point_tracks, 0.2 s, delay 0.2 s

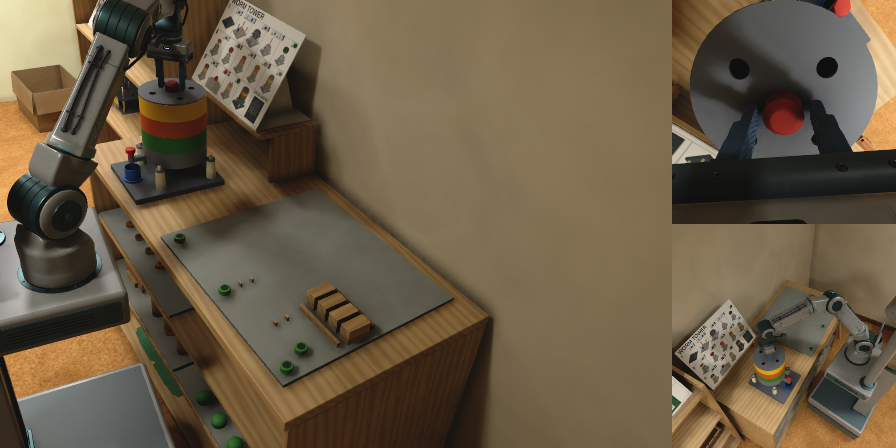R -448 -382 1611, -11 82 57, -99 -16 4, 48. Camera 942, 11 -82 -57
0: (168.6, 39.3, 1.542)
1: (183.1, 84.9, 1.609)
2: (158.6, 81.2, 1.612)

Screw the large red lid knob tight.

0: (168.9, 39.5, 1.542)
1: (179.1, 84.3, 1.610)
2: (163.2, 82.0, 1.611)
